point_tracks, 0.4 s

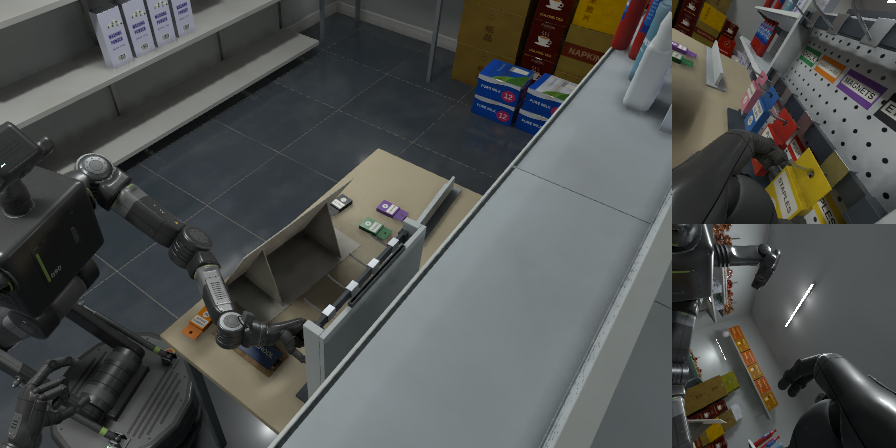R -491 300 1005, 59 -27 76, -23 -96 -17, 63, tips 15 8 124, 24 86 125, 7 86 125, -10 40 66, -22 39 59. L -45 316 1314, 76 63 -17, -61 58 -54, 45, tips 14 -15 124, 24 -75 125, 7 -75 125, -10 -43 55, -22 -42 51. Base. Camera 1279, 0 -70 -71
0: (8.6, 416.5, 0.914)
1: (82.3, 401.4, 1.012)
2: (68.8, 361.6, 0.998)
3: (0.015, 0.008, 0.124)
4: (0.024, 0.086, 0.125)
5: (0.007, 0.086, 0.125)
6: (-0.010, 0.040, 0.066)
7: (-0.022, 0.039, 0.059)
10: (281.1, 318.7, 1.335)
11: (308.5, 360.3, 1.297)
12: (325.0, 341.6, 1.332)
13: (0.014, -0.015, 0.124)
14: (0.024, -0.075, 0.125)
15: (0.007, -0.075, 0.125)
16: (-0.010, -0.043, 0.055)
17: (-0.022, -0.042, 0.051)
base: (0.000, 0.000, 0.000)

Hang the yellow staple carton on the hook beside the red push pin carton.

0: (8.8, 416.6, 0.914)
1: (82.5, 401.6, 1.012)
2: (68.9, 361.7, 0.998)
3: (0.014, 0.008, 0.124)
4: (0.024, 0.085, 0.125)
5: (0.007, 0.085, 0.125)
7: (-0.021, 0.040, 0.058)
10: (281.1, 318.8, 1.335)
11: (307.7, 361.2, 1.295)
12: (325.7, 341.0, 1.334)
13: (0.015, -0.012, 0.124)
14: (0.024, -0.079, 0.125)
15: (0.007, -0.079, 0.125)
16: (-0.010, -0.044, 0.055)
17: (-0.021, -0.041, 0.051)
